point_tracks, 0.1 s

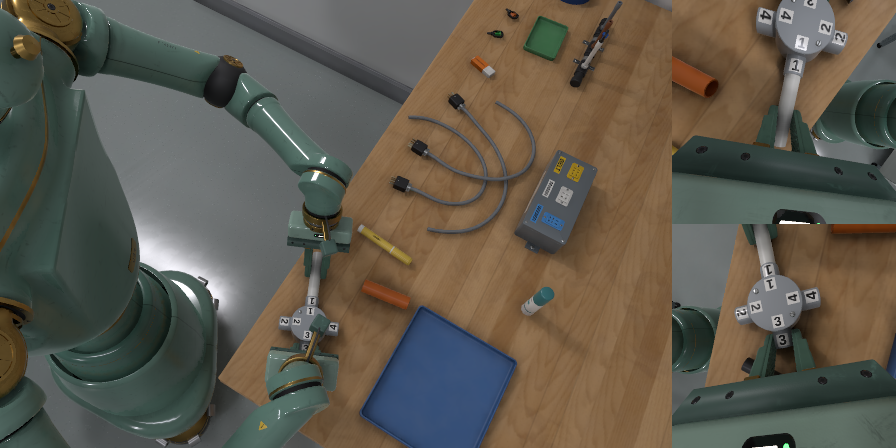R -54 225 971, 0 -5 100, 99 13 1, 23. L -38 87 1041, -10 77 63, -99 -12 -1, 19. Camera 990, 6 -44 -90
0: (300.5, 372.4, 0.851)
1: (292.3, 348.9, 0.970)
2: (316.8, 351.9, 0.971)
10: (320.2, 220.2, 0.965)
11: (304.9, 267.9, 1.041)
12: (325.3, 270.4, 1.041)

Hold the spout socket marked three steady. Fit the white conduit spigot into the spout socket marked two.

0: (301.2, 371.9, 0.852)
1: (295.6, 348.8, 0.971)
2: (314.6, 351.2, 0.972)
10: (321.5, 215.0, 0.972)
11: (311.0, 263.3, 1.048)
12: (321.6, 264.6, 1.048)
